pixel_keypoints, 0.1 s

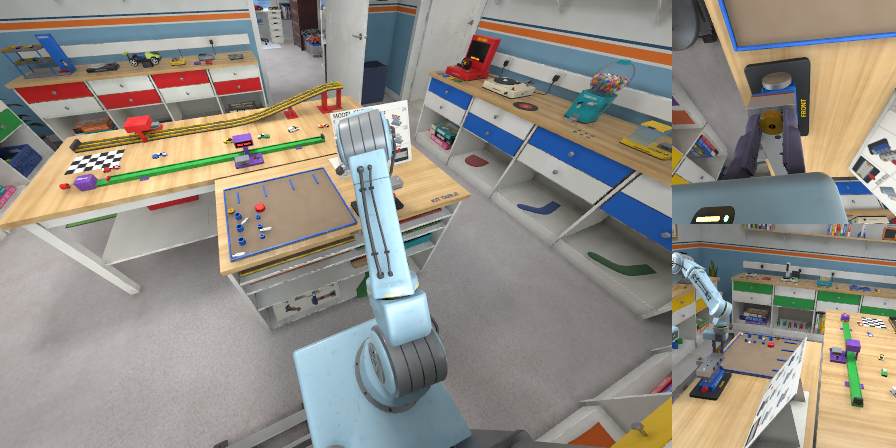R 101 -154 881, 0 66 75, -49 -65 58, 24. Base. Camera 695, 0 -66 -75

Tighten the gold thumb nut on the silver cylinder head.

R529400502527444504525437500 B500500500
